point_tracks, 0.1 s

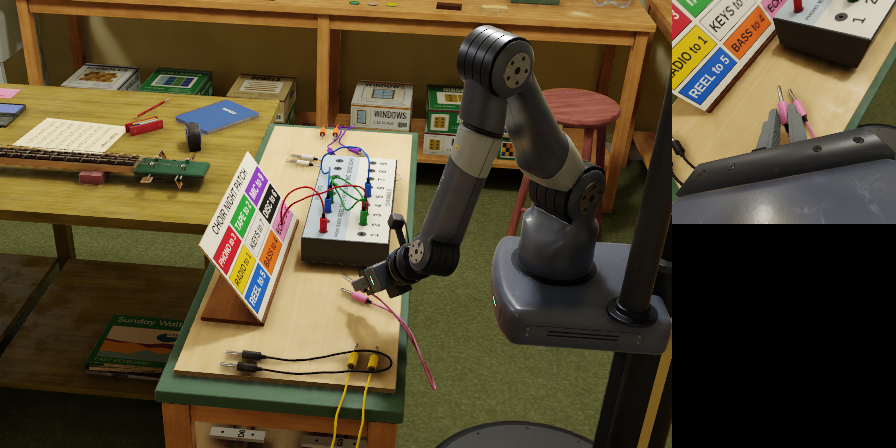R 51 113 1665, -52 27 81, 76 -30 58, 14. Base. Camera 998, 2 -87 -49
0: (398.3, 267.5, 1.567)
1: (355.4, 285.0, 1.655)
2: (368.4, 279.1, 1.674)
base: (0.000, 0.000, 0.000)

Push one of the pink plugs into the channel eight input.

0: (398.7, 235.7, 1.545)
1: (359.0, 255.5, 1.637)
2: (367.3, 252.8, 1.648)
